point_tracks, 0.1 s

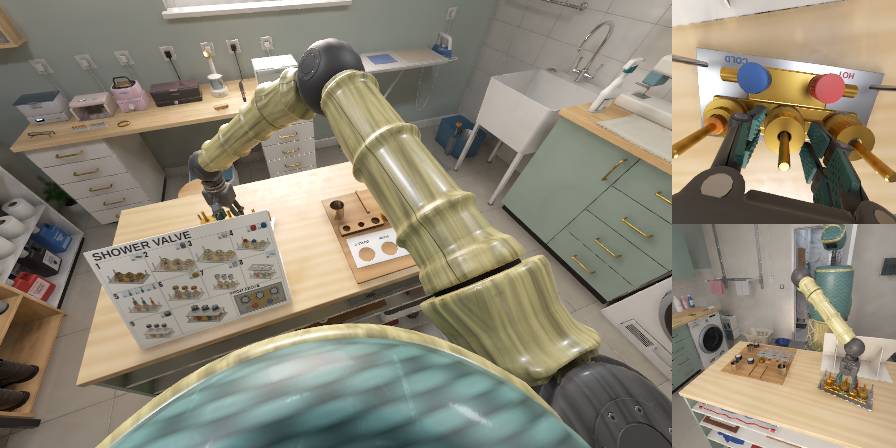R -375 -21 909, 1 64 77, -100 -6 6, 56. Base. Head -16 50. Camera 1615, 0 -64 -77
0: (218.2, 192.7, 0.817)
1: (240.6, 217.9, 0.906)
2: (220.0, 216.6, 0.911)
base: (0.000, 0.000, 0.000)
head: (-0.277, 0.877)

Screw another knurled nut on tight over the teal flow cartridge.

0: (218.3, 192.9, 0.817)
1: (241.2, 214.4, 0.918)
2: (219.5, 220.3, 0.901)
